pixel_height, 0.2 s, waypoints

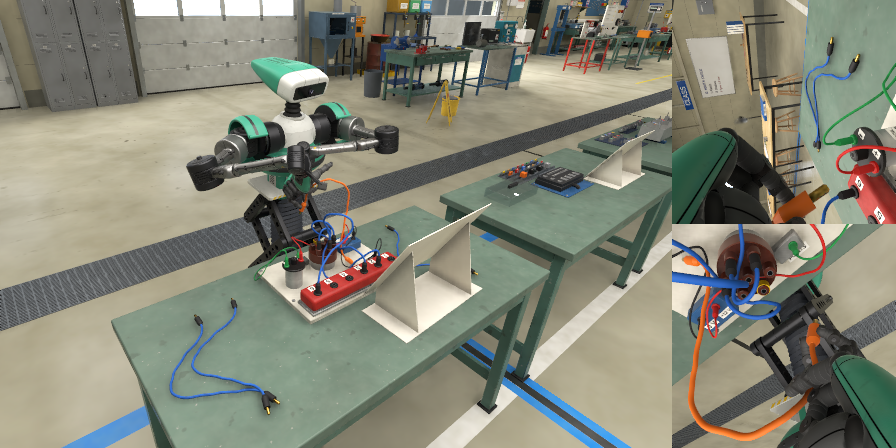R -29 547 1302, 54 14 83, -46 88 15, 67, tips 15 -12 123, 15 97 126, 6 44 75, -10 40 66, -21 39 59. L -92 653 1317, 50 60 -63, 78 2 63, 3, tips 16 -34 124, 16 -60 125, 6 -45 62, -10 -43 56, -22 -42 51. Base. Camera 917, 2 48 88, 100 -4 0

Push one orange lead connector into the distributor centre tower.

R320177371500500500499t500500501i500499500m500500500r500500500l501500500 L302206255500500500497t500488496i502512496m500500500r500501500l500500500 B500500500
